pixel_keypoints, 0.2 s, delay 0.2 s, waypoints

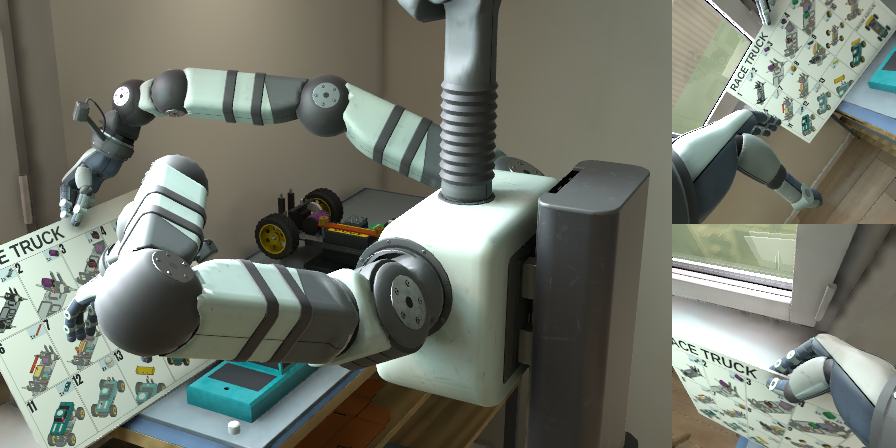R -393 -4 1487, -9 91 -40, -72 22 66, 3, tips 12 27 104, 19 41 105, 5 43 103, -9 37 46. L -269 147 1227, 1 94 34, 77 20 -60, 81, tips 13 16 99, 17 -95 101, 4 -96 102, -11 -96 99. Base. Camera 772, -1 -94 -35

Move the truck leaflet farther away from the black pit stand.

R251392500245493494228503505t500491501i500517500m500514501r500498509 L272542501308695501255661501t500500500i500500500m500499500r500500501 B500500500
